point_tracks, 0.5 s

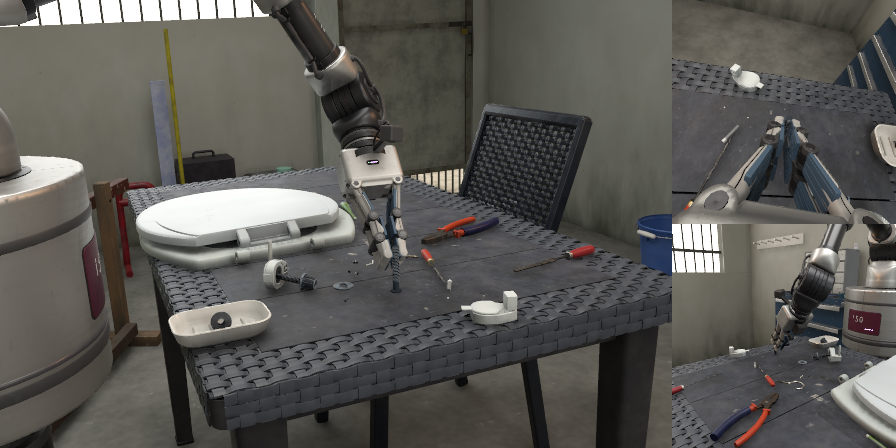R 75 38 935, 20 89 -42, -97 11 -23, 7. Camera 356, -5 -96 -27
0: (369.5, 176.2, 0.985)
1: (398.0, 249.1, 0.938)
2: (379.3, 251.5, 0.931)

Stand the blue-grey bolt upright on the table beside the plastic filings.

0: (369.3, 179.8, 0.986)
1: (395.2, 253.2, 0.938)
2: (381.2, 255.0, 0.934)
